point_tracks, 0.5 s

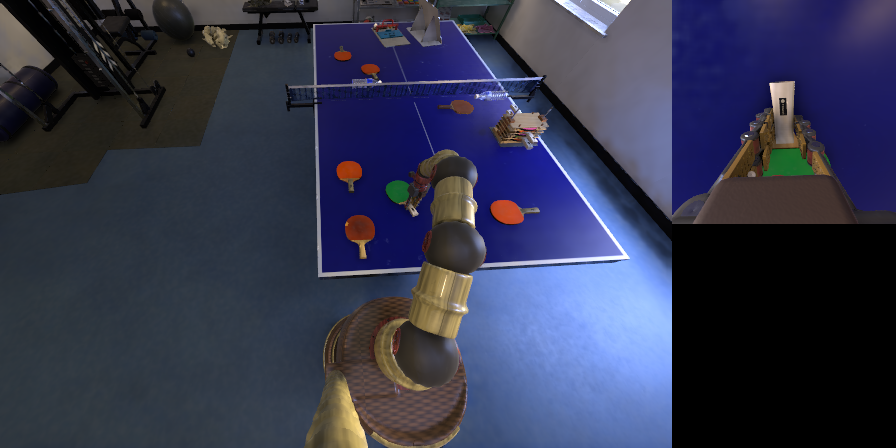R 405 -100 1222, 1 51 86, -93 32 -18, 30. Base. Head -3 60. Camera 1038, 0 -49 -87
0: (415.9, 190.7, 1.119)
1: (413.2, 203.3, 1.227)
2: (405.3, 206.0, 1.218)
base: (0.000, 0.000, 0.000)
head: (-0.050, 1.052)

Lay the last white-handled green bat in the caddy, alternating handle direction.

0: (415.8, 190.7, 1.119)
1: (410.8, 204.1, 1.224)
2: (407.6, 205.2, 1.220)
